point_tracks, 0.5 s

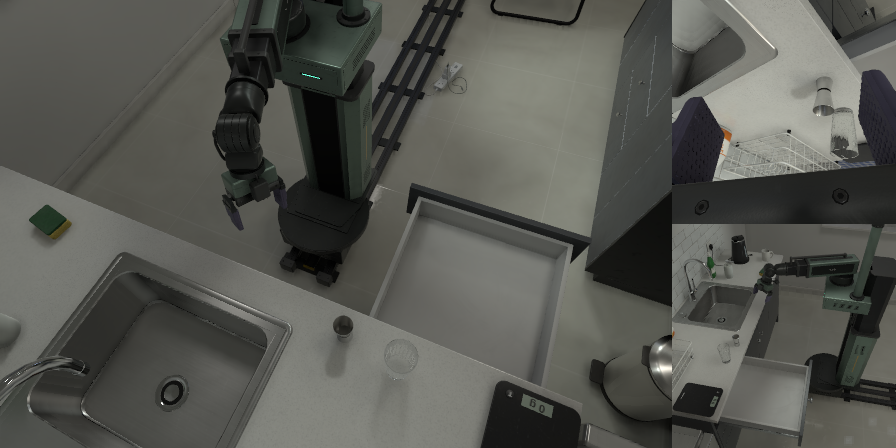R -162 -29 867, 8 74 66, 80 -44 40, 94. Camera 1872, -7 -51 -86
0: (245.0, 161.5, 0.788)
1: (233.8, 221.4, 0.845)
2: (281.2, 198.1, 0.890)

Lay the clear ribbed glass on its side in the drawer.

0: (266.4, 167.0, 0.774)
1: (258.5, 234.1, 0.806)
2: (294.2, 205.4, 0.880)
